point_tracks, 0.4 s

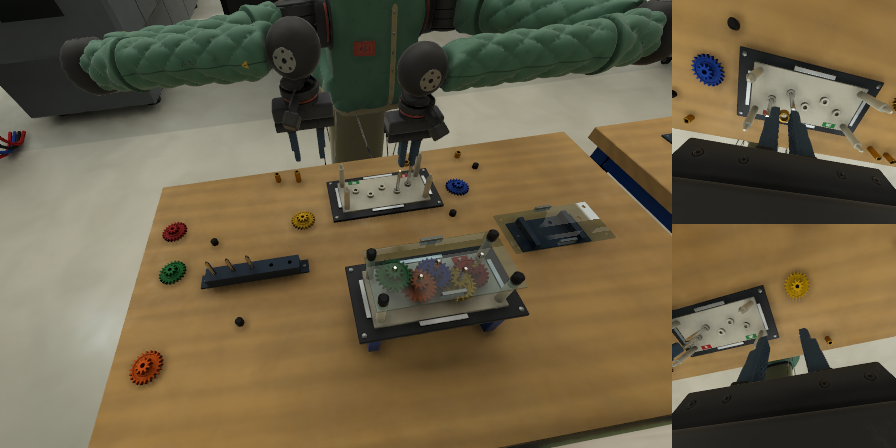R -57 -153 648, 6 61 79, -99 14 -4, 41. L 164 -148 702, 5 61 79, -99 15 -5, 13. Camera 587, -5 -61 -79
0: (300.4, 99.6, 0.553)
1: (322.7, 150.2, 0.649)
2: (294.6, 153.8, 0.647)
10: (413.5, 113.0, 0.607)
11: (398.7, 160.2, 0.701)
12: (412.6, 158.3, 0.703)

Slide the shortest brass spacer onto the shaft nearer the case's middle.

0: (249.5, 120.9, 0.564)
1: (278.5, 167.4, 0.660)
2: (250.7, 170.8, 0.658)
10: (407.0, 116.2, 0.607)
11: (395.6, 162.7, 0.701)
12: (404.0, 161.5, 0.702)
